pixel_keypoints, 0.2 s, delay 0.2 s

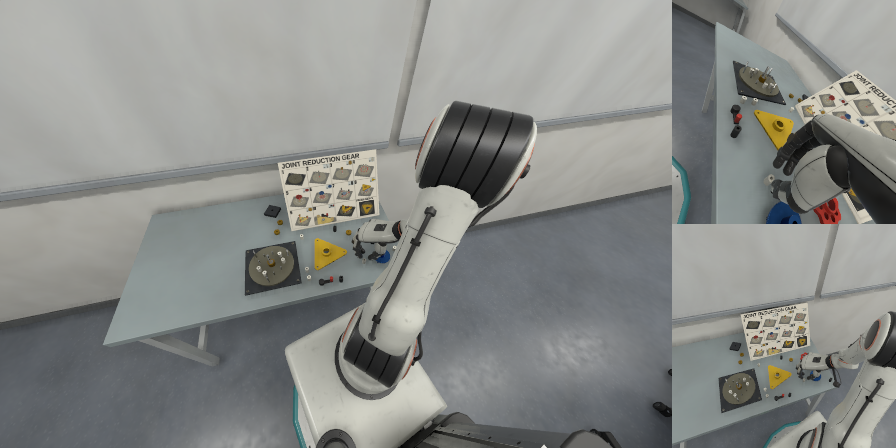R 118 120 874, -6 62 79, -89 -40 24, 16, tips 21 48 176, 34 85 178, 9 85 178, -14 57 93, -30 56 84. Camera 804, 0 -64 -77

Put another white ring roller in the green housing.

R534525522533554518523546521t501498500i500502500m500502500r500500500l500500500
